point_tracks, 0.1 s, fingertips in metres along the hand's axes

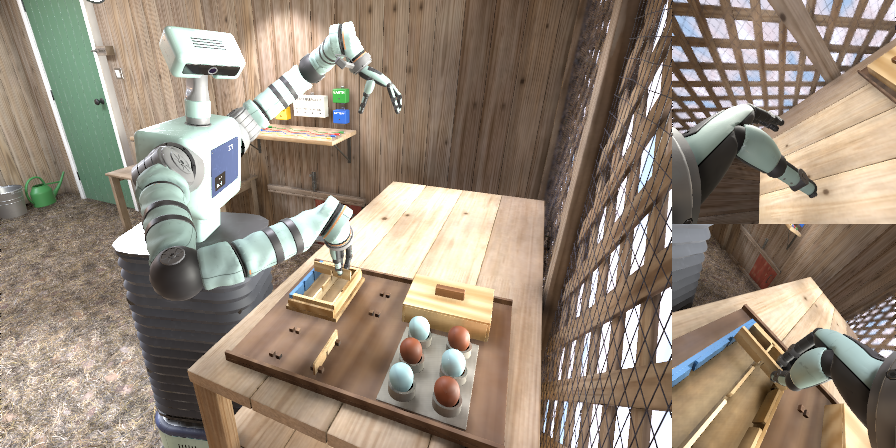R 11 108 905, -1 90 44, 36 -40 84, 0, tips 12 33 104, 18 45 106, 3 44 105. L 118 -311 1043, 3 90 43, -99 -3 13, 81, tips 13 10 103, 18 -89 104, 3 -90 105. Base. Camera 550, -2 -91 -42
0: (340.5, 222.9, 0.853)
1: (338.3, 270.6, 0.897)
2: (341.3, 266.4, 0.914)
3 thumb: (0.012, 0.033, 0.104)
4 index: (0.018, 0.045, 0.106)
5 middle: (0.003, 0.044, 0.105)
10: (379.2, 61.4, 0.992)
11: (359.9, 109.1, 1.050)
12: (396.9, 108.9, 1.036)
13 thumb: (0.013, 0.010, 0.103)
14 index: (0.018, -0.089, 0.104)
15 middle: (0.003, -0.090, 0.105)
base: (0.000, 0.000, 0.000)

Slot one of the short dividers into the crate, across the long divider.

0: (338.3, 224.4, 0.858)
1: (338.2, 272.3, 0.900)
2: (341.1, 268.0, 0.916)
3 thumb: (0.013, 0.048, 0.098)
4 index: (0.017, 0.032, 0.100)
5 middle: (0.004, 0.039, 0.103)
10: (379.5, 61.5, 0.991)
11: (360.1, 109.3, 1.049)
12: (397.1, 109.0, 1.036)
